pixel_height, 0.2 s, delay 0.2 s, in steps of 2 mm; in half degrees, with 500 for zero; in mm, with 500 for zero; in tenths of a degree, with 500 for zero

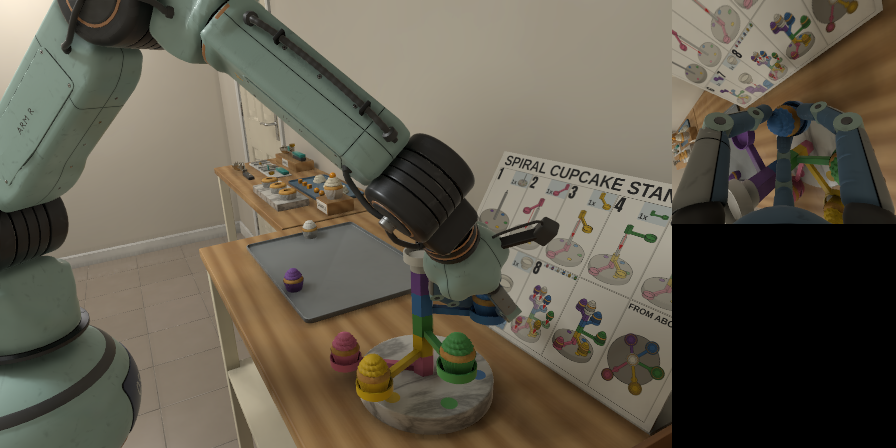R 171 305 553, 42 74 53, -46 68 -58, 35, tips 0 -24 147, 22 12 146, -24 13 146. Base. Camera 1344, -3 33 94, 100 8 0

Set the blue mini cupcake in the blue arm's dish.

R486292521500500500515t500489500i510506500m491505500 B500500500
